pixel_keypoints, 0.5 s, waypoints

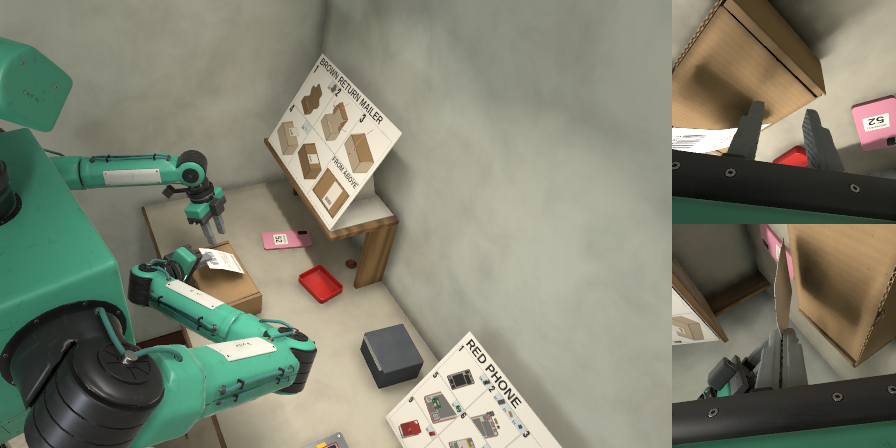R -327 88 1262, 36 -20 91, -51 77 37, 0. L -323 29 1363, 15 80 58, 36 -59 72, 37. Camera 1106, 13 -73 -67

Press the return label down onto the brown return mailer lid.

R336596529368569526365578526 L379497474398540475387561475
